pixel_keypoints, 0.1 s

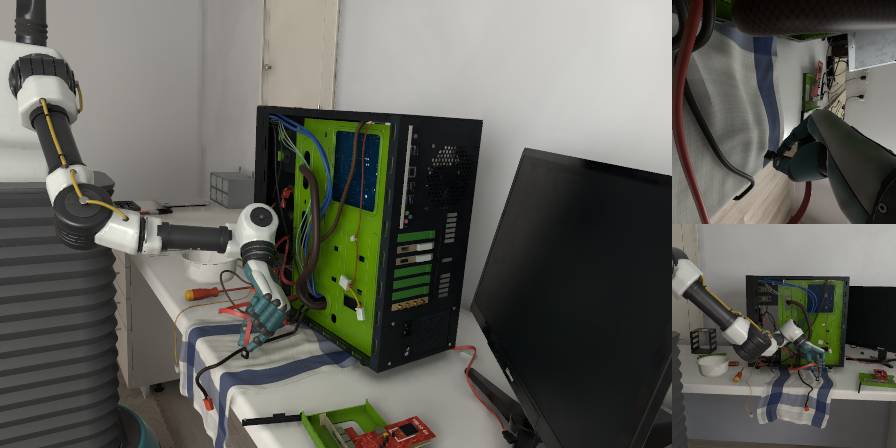R -154 206 885, -47 84 -28, 83 31 -47, 0, tips 15 39 125, 16 56 126, 7 44 65, -10 41 57, -21 41 52. Camera 1188, 6 -97 -21

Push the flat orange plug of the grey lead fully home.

R440557515409646520417651520t500507498i501493498m500499501r500500502l500500502
